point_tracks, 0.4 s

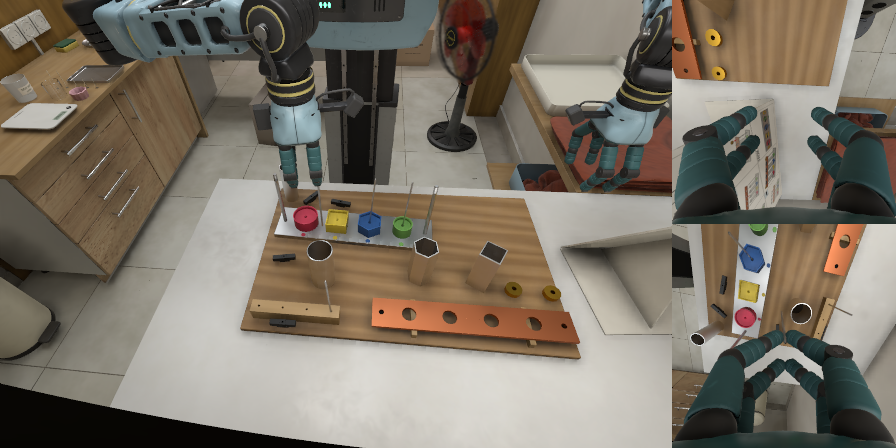R -49 -76 530, 5 66 75, 11 74 -66, 0, tips 19 -8 131, 19 9 131, -19 8 131, -19 -6 132. L 450 -94 598, 4 65 76, 6 -76 64, 55, tips 18 36 130, 19 -36 131, -19 -36 131, -19 36 131. Base. Camera 608, -4 -65 -76
0: (293.0, 104.0, 0.440)
1: (303.3, 170.4, 0.537)
2: (303.9, 178.8, 0.523)
3: (0.019, -0.008, 0.131)
4: (0.019, 0.009, 0.131)
5: (-0.019, 0.008, 0.131)
6: (-0.019, -0.006, 0.132)
10: (630.9, 108.7, 0.506)
11: (579.8, 156.3, 0.622)
12: (597.7, 184.5, 0.573)
13: (0.018, 0.036, 0.130)
14: (0.019, -0.036, 0.131)
15: (-0.019, -0.036, 0.131)
16: (-0.019, 0.036, 0.131)
base: (0.000, 0.000, 0.000)

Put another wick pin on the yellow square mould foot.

0: (314.3, 96.7, 0.522)
1: (320.0, 155.1, 0.619)
2: (320.9, 161.9, 0.606)
3: (0.019, -0.006, 0.130)
4: (0.019, 0.007, 0.130)
5: (-0.019, 0.006, 0.130)
6: (-0.019, -0.003, 0.131)
10: (630.9, 108.8, 0.506)
11: (579.8, 156.4, 0.622)
12: (597.9, 184.7, 0.573)
